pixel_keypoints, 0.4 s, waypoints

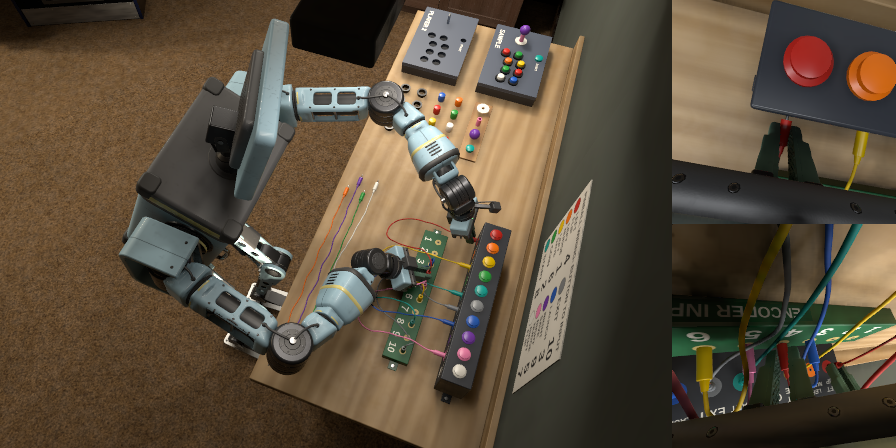R 248 137 1470, 79 19 59, -16 -86 49, 11. L 382 37 1504, 36 56 75, -37 82 -44, 11. Base. Camera 1396, -1 -49 -87

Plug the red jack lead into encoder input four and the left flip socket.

R557568512588581514586572510 L631484499638524500640516497 B501500500
